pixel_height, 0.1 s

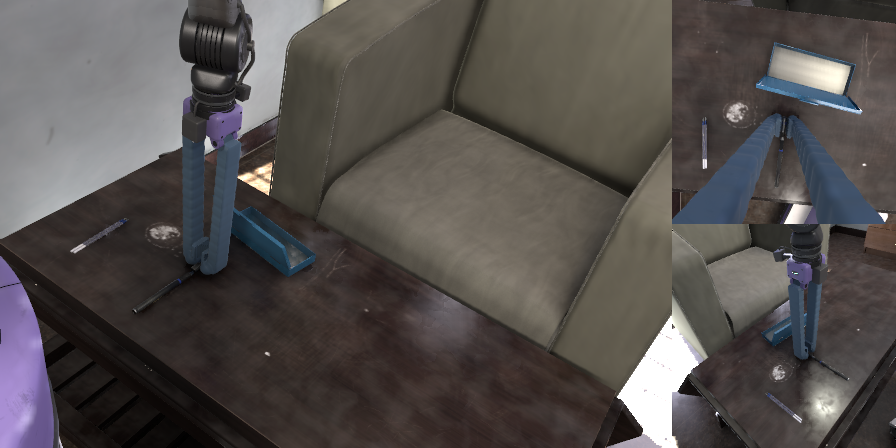R -106 828 919, 0 100 0, 82 0 -58, 10. Camera 856, 10 62 78, 99 -15 0

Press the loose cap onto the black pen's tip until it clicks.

R204254025500500500498
